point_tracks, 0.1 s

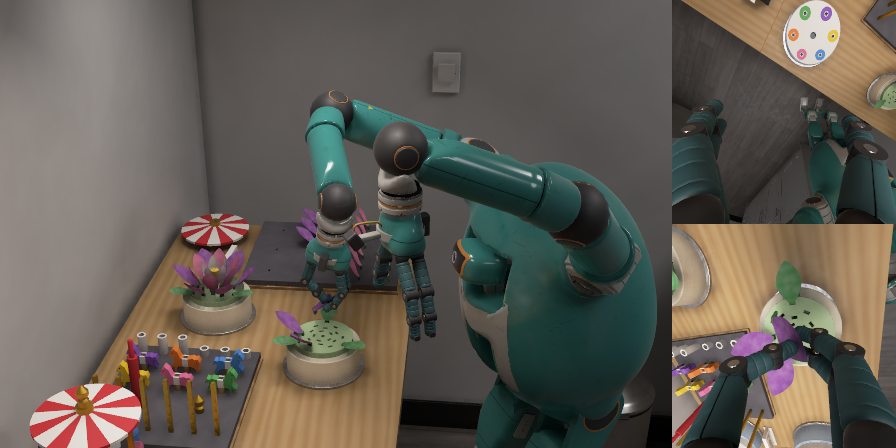R -31 152 1928, -14 82 55, 95 27 -16, 0, tips 0 6 136, 12 18 148, -12 17 148. L 91 112 1356, 3 90 44, -36 -40 84, 126, tips 0 75 145, 12 -74 147, -12 -74 147. Base. Camera 1148, -2 -89 -45
0: (328.1, 250.2, 1.862)
1: (315.2, 296.8, 1.930)
2: (324.6, 299.6, 1.926)
3: (0.000, 0.006, 0.136)
4: (0.012, 0.018, 0.148)
5: (-0.012, 0.017, 0.148)
10: (399.3, 225.8, 1.303)
11: (378.4, 278.3, 1.418)
12: (421.4, 326.9, 1.295)
13: (0.000, 0.075, 0.145)
14: (0.012, -0.074, 0.147)
15: (-0.012, -0.074, 0.147)
base: (0.000, 0.000, 0.000)

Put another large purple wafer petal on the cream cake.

0: (333.5, 260.0, 1.823)
1: (318.6, 306.5, 1.891)
2: (326.3, 311.5, 1.882)
3: (0.000, 0.008, 0.135)
4: (0.012, 0.017, 0.147)
5: (-0.012, 0.014, 0.147)
10: (399.3, 225.7, 1.303)
11: (378.4, 278.2, 1.418)
12: (421.3, 326.8, 1.295)
